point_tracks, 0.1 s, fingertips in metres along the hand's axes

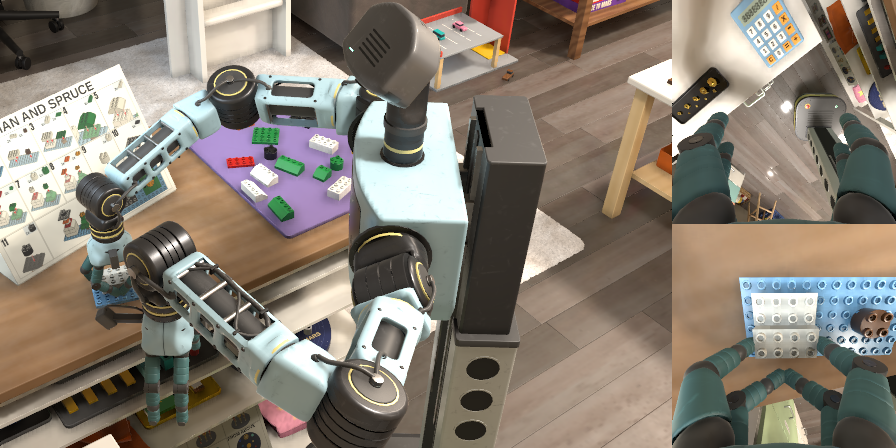R -419 118 1726, -3 76 65, 94 -21 28, 56, tips 18 -34 130, 19 38 131, -19 5 125, -19 -4 125. L -220 209 1231, -3 77 63, 1 -63 78, 112, tips 19 66 131, 19 -66 131, -19 -66 131, -19 66 131. Base. Camera 1231, 3 -78 -63
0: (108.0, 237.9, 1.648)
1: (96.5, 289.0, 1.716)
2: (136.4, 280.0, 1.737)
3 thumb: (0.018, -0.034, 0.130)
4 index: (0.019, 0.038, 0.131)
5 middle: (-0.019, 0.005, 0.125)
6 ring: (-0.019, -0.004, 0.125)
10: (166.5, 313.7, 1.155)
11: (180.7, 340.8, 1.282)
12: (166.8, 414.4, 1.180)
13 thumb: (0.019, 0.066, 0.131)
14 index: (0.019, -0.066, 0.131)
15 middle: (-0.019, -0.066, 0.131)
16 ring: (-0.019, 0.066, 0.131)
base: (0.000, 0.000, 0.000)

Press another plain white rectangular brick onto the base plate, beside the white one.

0: (108.3, 239.9, 1.650)
1: (100.5, 289.8, 1.720)
2: (132.7, 282.6, 1.737)
3 thumb: (0.019, -0.002, 0.120)
4 index: (0.019, -0.013, 0.109)
5 middle: (-0.019, -0.018, 0.108)
6 ring: (-0.019, 0.019, 0.108)
10: (166.7, 313.4, 1.155)
11: (180.8, 340.6, 1.282)
12: (166.9, 414.2, 1.180)
